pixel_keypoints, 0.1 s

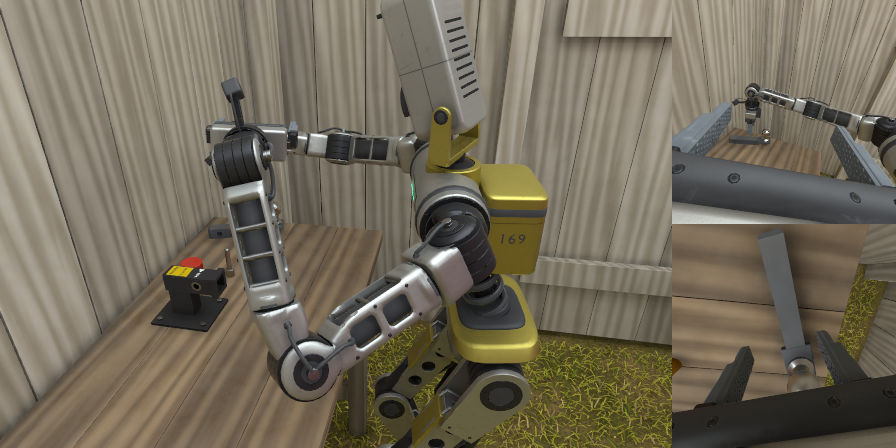R -268 -62 1457, 2 88 47, -10 -46 88, 70. L -134 -165 848, -3 -40 91, 100 4 5, 110. Base. Camera 729, -3 -88 -47

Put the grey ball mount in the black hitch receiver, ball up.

R405425510408491510410470510 L412381500 B500500500
